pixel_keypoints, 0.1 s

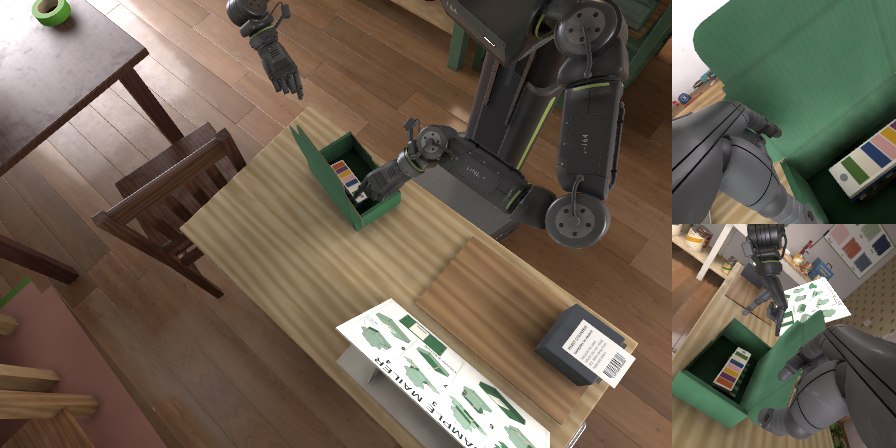R -93 -309 1061, 23 55 80, 47 66 -59, 19, tips 13 18 104, 13 61 106, 5 36 62, -8 34 56, -18 33 50. L 88 -81 1057, -15 33 93, 88 -38 27, 60, tips 13 10 103, 13 -87 104, 5 -37 62, -8 -34 55, -18 -33 50. Base. Camera 1071, -11 -38 -92

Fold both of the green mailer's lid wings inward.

R445228498458290498464302498t500500500i500500499m500500500r500500500l501500499 L553408498552435497526452499t500500500i501499500m500500500r500500500l500500499 B499500499
